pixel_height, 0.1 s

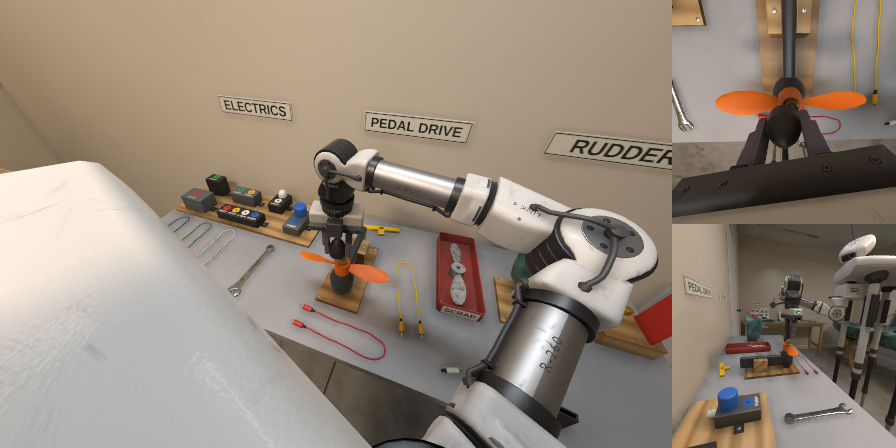R 4 420 407, 1 100 0, 99 -1 -15, 38. Base. Camera 600, 0 64 77, 100 0 0

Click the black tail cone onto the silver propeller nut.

R341248178500499500462 B500500500
